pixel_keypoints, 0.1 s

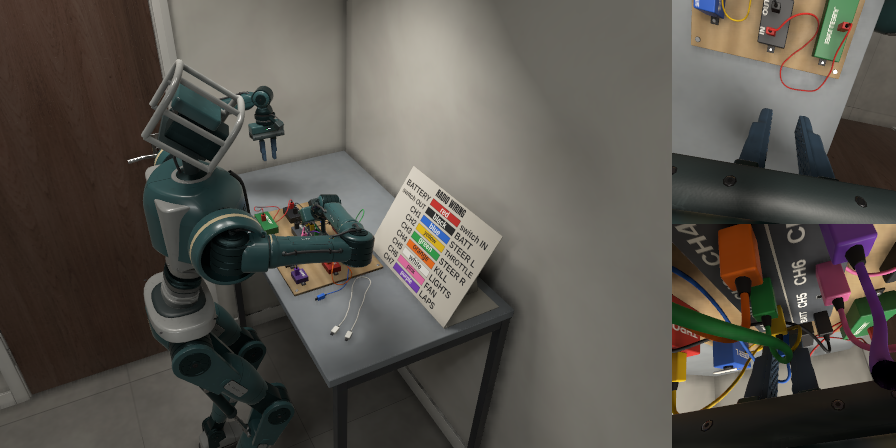R -88 -17 1853, -32 19 93, -90 24 -36, 13. L -231 -235 1925, 4 87 49, -91 24 -35, 25. Base. Camera 1109, -1 -82 -57

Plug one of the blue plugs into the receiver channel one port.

R483482503475493501470495504 L429348500
